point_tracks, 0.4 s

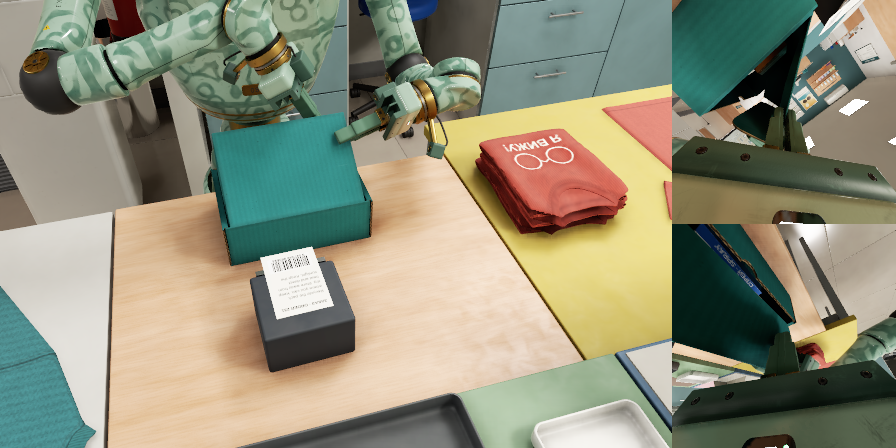R -32 -170 933, 51 65 56, 7 -69 72, 0. L 11 -139 896, -89 43 -13, 7 -16 -98, 5. Base. Camera 656, -2 -73 -68
0: (274.1, 61.9, 0.866)
1: (315.0, 123.8, 0.926)
2: (316.2, 117.2, 0.940)
10: (408.1, 105.6, 0.912)
11: (342.7, 133.5, 0.884)
12: (341.4, 138.3, 0.908)
base: (0.000, 0.000, 0.000)

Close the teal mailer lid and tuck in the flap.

0: (273.0, 68.4, 0.863)
1: (314.6, 130.0, 0.923)
2: (315.7, 123.3, 0.937)
10: (405.9, 108.5, 0.925)
11: (341.4, 134.9, 0.895)
12: (340.5, 140.7, 0.919)
